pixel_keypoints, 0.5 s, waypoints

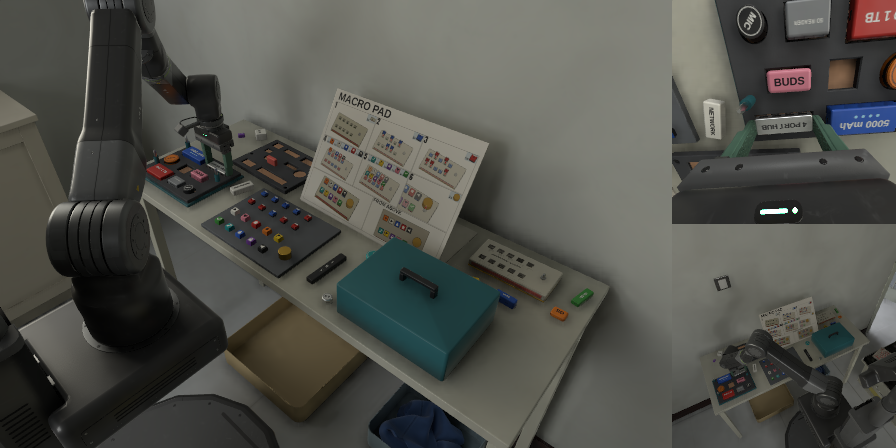R -330 -164 1381, 1 79 62, -75 -40 52, 79. Base. Camera 759, -1 -78 -62

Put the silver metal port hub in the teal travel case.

R376354500396422497370402502 B500500500
